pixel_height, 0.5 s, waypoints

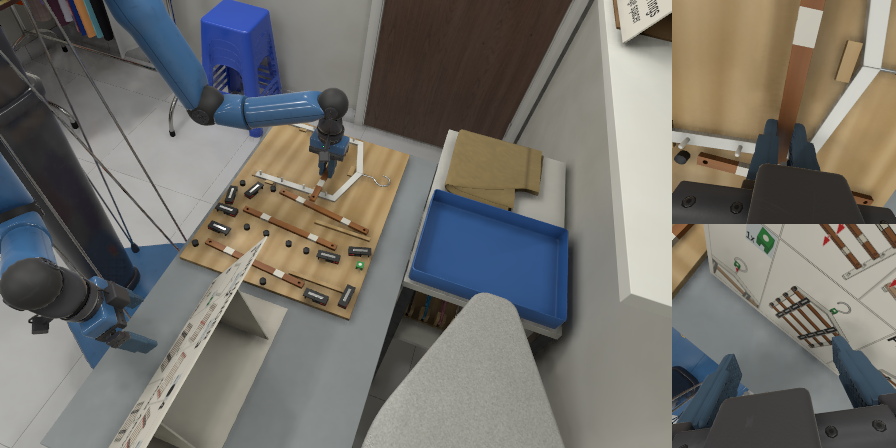R -303 784 356, 40 90 16, 49 -6 -87, 94. L 48 857 861, 1 100 0, 94 -1 -34, 15. Base. Camera 920, 7 78 62, 100 -8 0

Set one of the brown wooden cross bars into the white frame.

R139322136 L337163056500500500485 B500500500
